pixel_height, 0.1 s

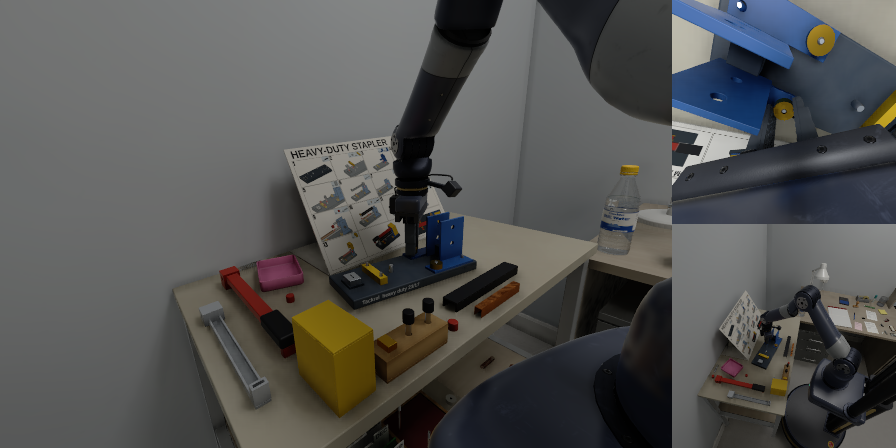R 146 274 636, 0 100 0, -40 0 -92, 24. Camera 318, -2 31 95, 100 8 0

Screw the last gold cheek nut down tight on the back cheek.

R411245044500553500476
